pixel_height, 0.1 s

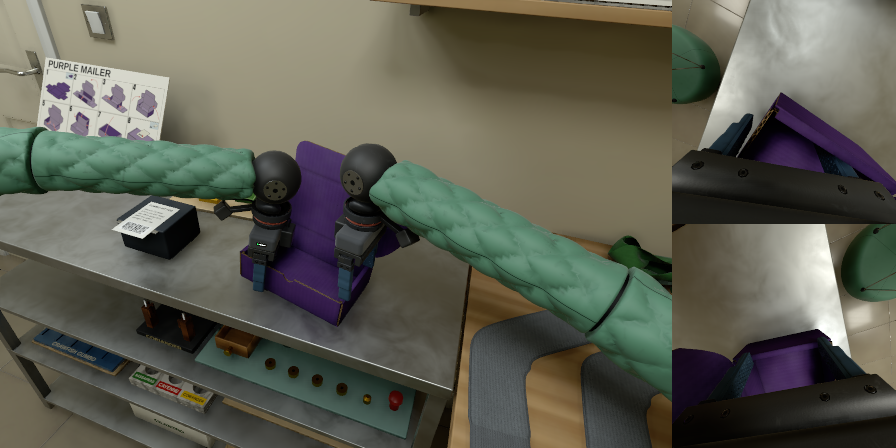R 61 486 534, -1 100 0, -47 0 -88, 90. L -115 527 591, -13 99 2, 12 0 99, 83. Base. Camera 563, 3 57 82, 100 -5 0

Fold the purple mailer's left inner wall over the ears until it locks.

R356283058499500499501 L261268032500498500501
